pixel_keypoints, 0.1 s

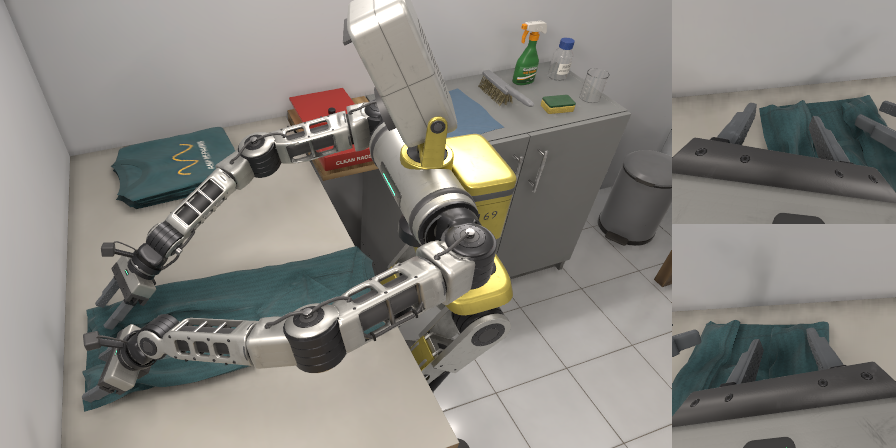R -497 192 1151, -64 76 11, -54 -55 64, 62. L -455 291 1018, -74 47 49, 4 -69 72, 75. Base. Camera 1748, -1 -73 -68

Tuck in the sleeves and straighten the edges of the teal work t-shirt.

R297553508273638503258599506 L294700503270698504250764505 B500500500
